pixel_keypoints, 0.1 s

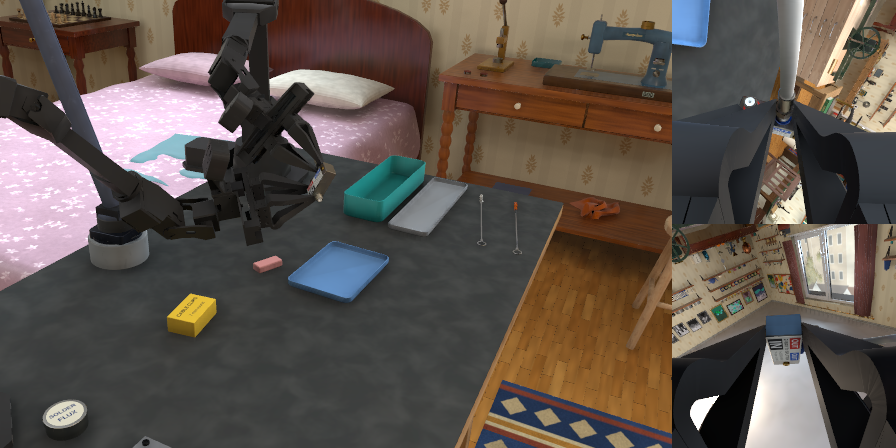R -47 -47 987, 97 -20 14, -23 -61 76, 24. L -31 -91 995, 70 71 -9, 64 -68 -35, 10. Camera 1373, 4 -90 -43

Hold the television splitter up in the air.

R389475502469462506464443498 L424329502482402504474416501
